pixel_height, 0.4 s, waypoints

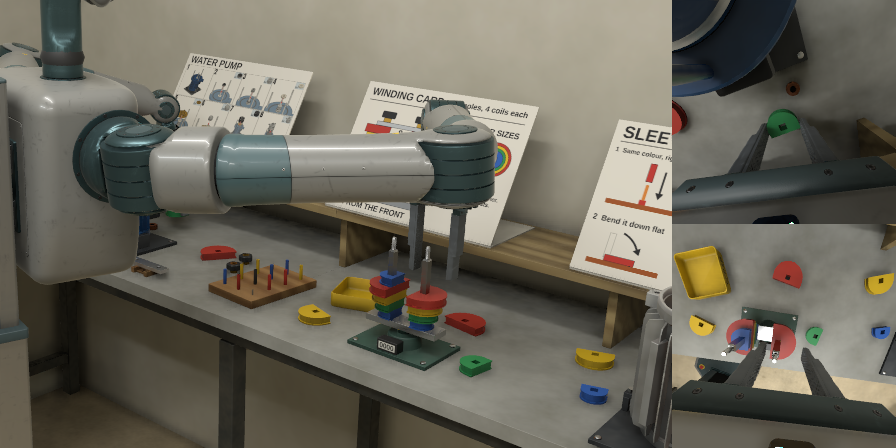R 195 539 1542, 0 100 0, 79 0 -61, 65. L -364 652 2237, 12 99 10, -65 0 76, 57. Base. Camera 707, 1 29 96, 100 -5 0

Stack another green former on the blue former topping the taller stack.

R453230241500516500500 L180170152500505500490 B500500500
